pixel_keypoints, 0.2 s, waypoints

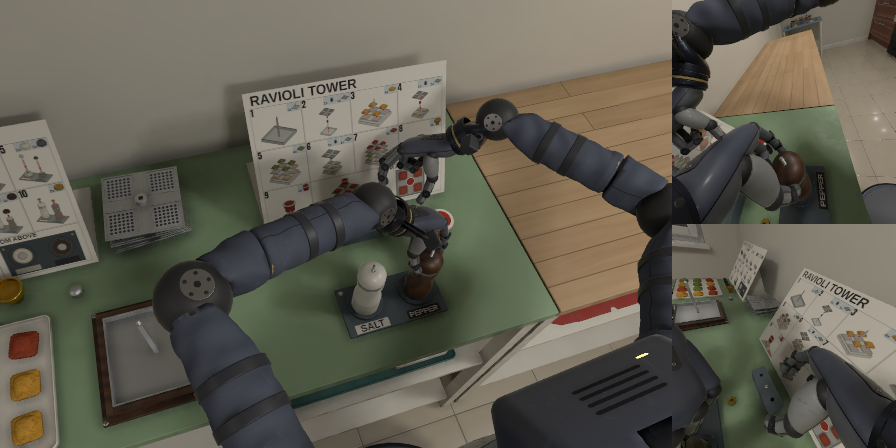R 131 -69 1065, -28 79 54, -87 -45 20, 64, tips 15 7 124, 24 86 125, 7 86 125, -10 40 66, -21 40 60. L 172 63 997, 15 72 68, -73 54 -41, 30, tips 15 -15 124, 15 -77 125, 6 -45 63, -10 -43 56, -22 -42 51. Base. Camera 1015, 7 -52 -85

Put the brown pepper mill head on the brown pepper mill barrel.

R588366500585461499545431500i500500500m500500500r500500500l499500499 L590478500582562499602537501t500504500i500497500m500500500r500500500l501501501
